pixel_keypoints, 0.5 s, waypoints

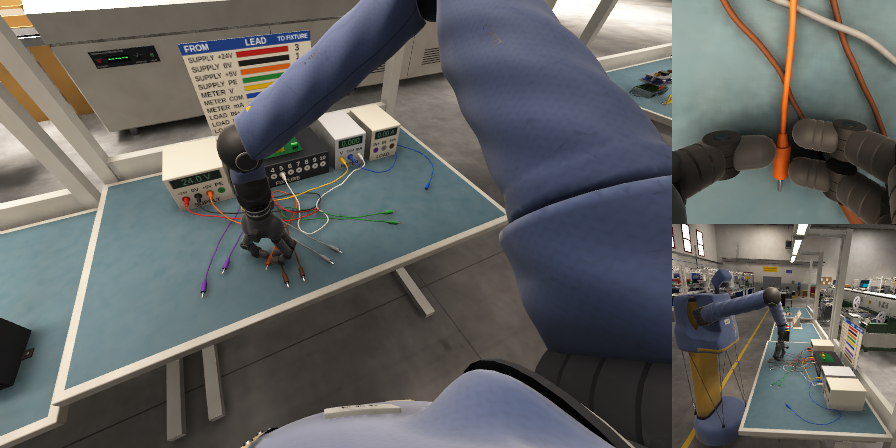R -190 98 761, -1 71 71, 99 12 -11, 9, tips 0 -17 159, 15 15 160, -15 14 160. Base. Head -15 48. Camera 640, 0 -67 -75

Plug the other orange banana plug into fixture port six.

R427506501432547499438549501t500501500i500491500m500498500 B500500500
